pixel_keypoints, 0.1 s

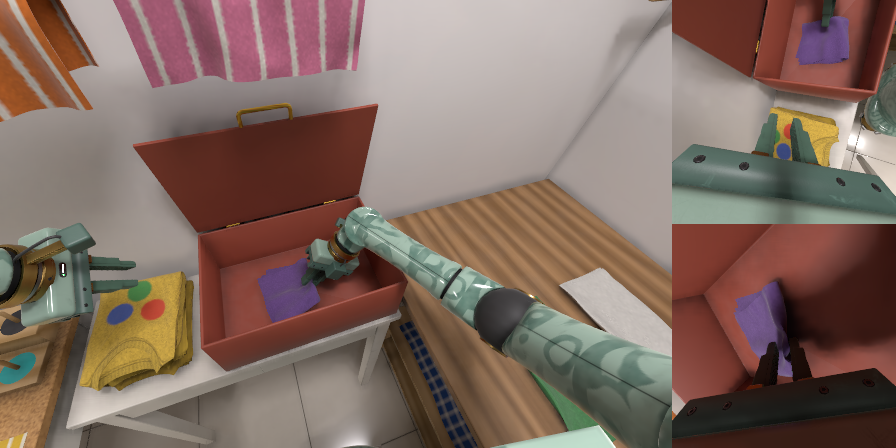R -61 136 682, -56 63 53, 80 26 54, 17. L -337 82 453, 19 17 97, 29 93 -22, 20. Base. Head -9 49. Camera 640, 0 -66 -75

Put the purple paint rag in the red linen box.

R502540500467581500480584500 L199576500
